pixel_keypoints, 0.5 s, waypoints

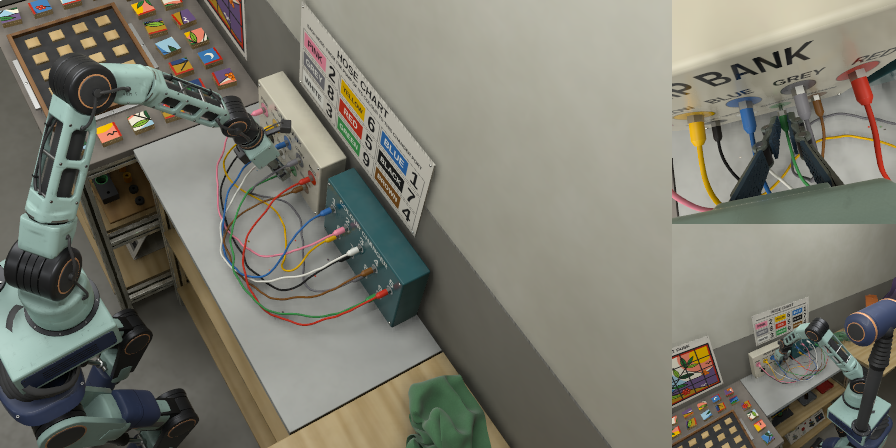R -136 -131 1853, 30 34 89, 51 73 -45, 14. Base. Camera 1543, 6 -56 -83

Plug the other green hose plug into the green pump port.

R430383503449410500452418504 B500500500
